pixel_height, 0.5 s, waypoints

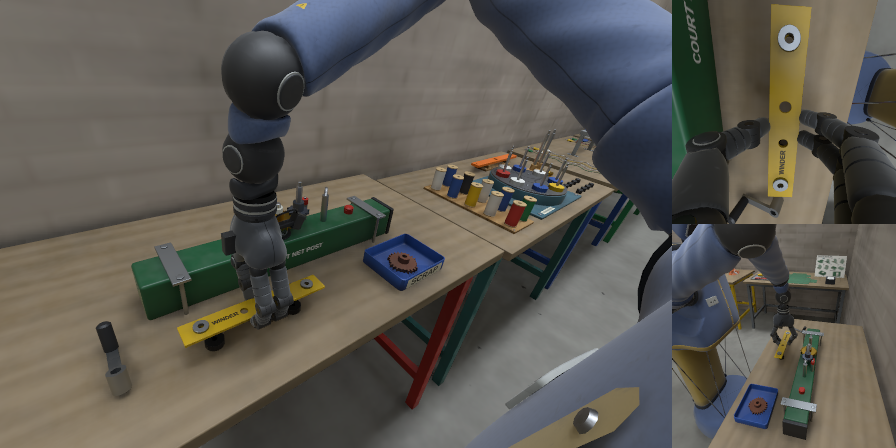R -89 407 399, 0 100 0, 61 0 -79, 34, tips 0 -29 176, 15 28 178, -15 28 178. Camera 472, 6 51 86, 99 -11 0

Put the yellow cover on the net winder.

R259229200500500500485t500517494i500486496m500487496
